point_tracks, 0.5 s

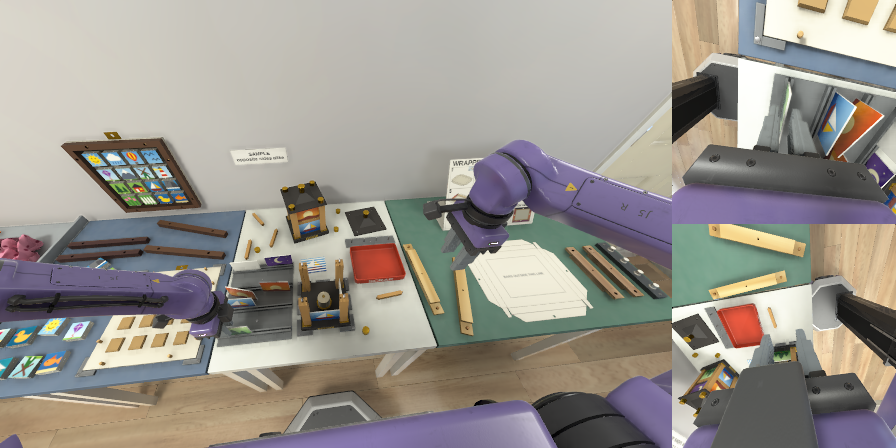R 252 68 478, 0 67 74, 13 73 -67, 34. L -295 278 597, 0 68 74, -12 -73 67, 17. Base. Camera 701, 0 -67 -74
0: (479.7, 216.0, 0.389)
1: (447.2, 245.0, 0.496)
2: (459.2, 266.0, 0.460)
10: (205.1, 309.7, 0.509)
11: (225.9, 320.2, 0.609)
12: (222.9, 334.5, 0.585)
base: (0.000, 0.000, 0.000)

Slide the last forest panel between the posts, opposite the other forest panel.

0: (479.9, 216.0, 0.389)
1: (447.3, 245.0, 0.496)
2: (459.4, 266.1, 0.460)
10: (206.3, 310.8, 0.513)
11: (226.7, 321.0, 0.614)
12: (223.8, 335.3, 0.589)
